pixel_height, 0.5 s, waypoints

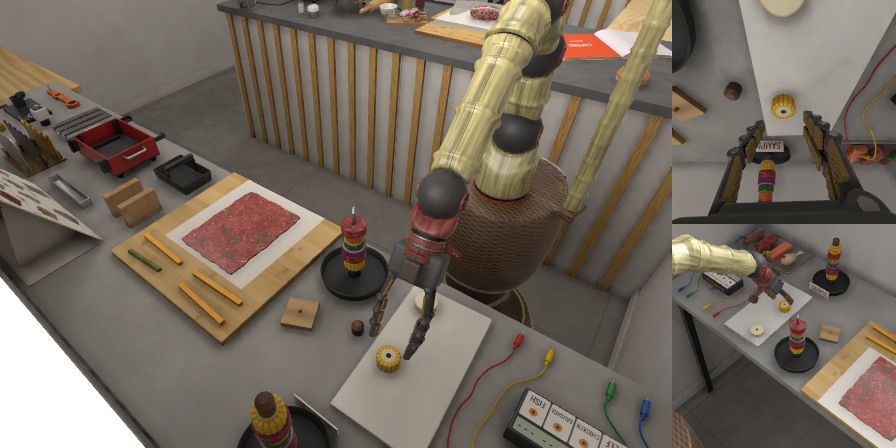R 82 673 418, -28 86 -43, 83 0 -55, 63. Base. Camera 759, -3 68 73, 100 4 0

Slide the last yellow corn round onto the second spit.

R392337079500500500500 B501500500
